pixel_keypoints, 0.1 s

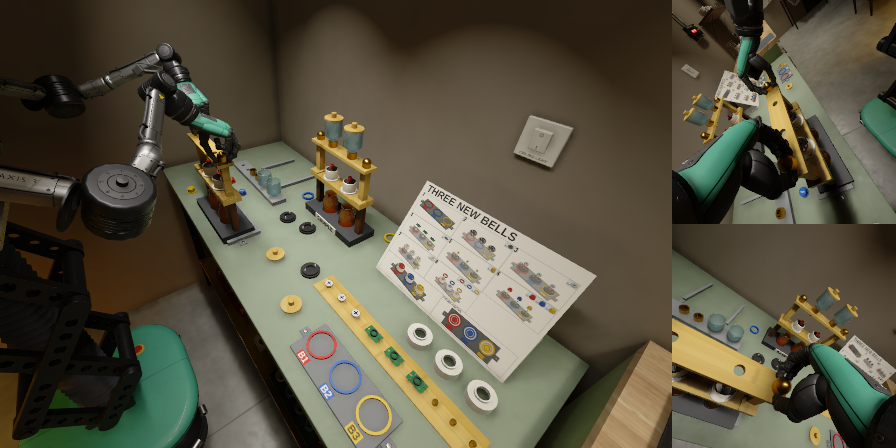R -318 -186 843, -4 77 63, 86 -29 41, 21, tips 14 29 124, 24 65 125, 6 65 125, -10 40 58, -21 40 52. L -457 -307 981, -4 78 63, -68 -48 55, 20, tips 16 -27 124, 24 -62 125, 6 -61 125, -10 -40 59, -21 -39 53. Base. Camera 1443, 4 -78 -62

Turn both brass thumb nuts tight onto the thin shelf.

R376334500378403492393395507t501500500i500502500m500502500r500500500l500499501 L349300499354355497365361503t500502500i500498500m500498500r500500501l500500500 B500500500
